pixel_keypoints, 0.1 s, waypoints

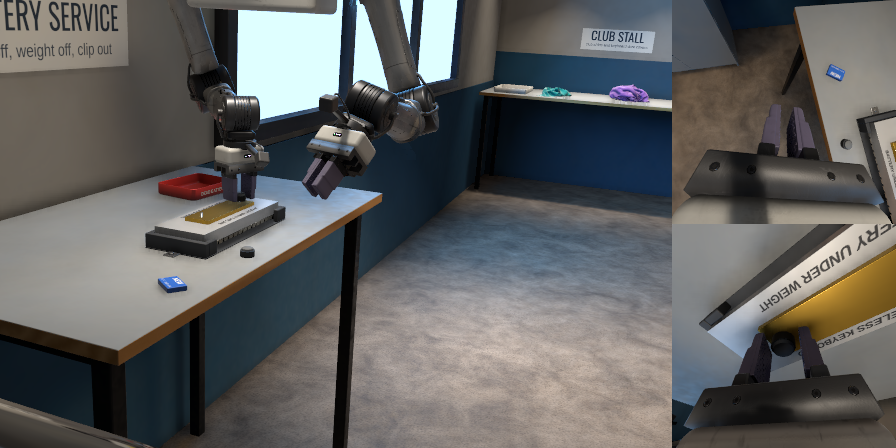R -209 -66 1559, -5 96 27, -71 16 -69, 36. L -30 -62 1174, -52 80 -32, -73 -22 64, 12. Base. Camera 442, 5 -96 -27

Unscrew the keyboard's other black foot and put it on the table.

R404371500407453492399454508 L518360500 B500500500
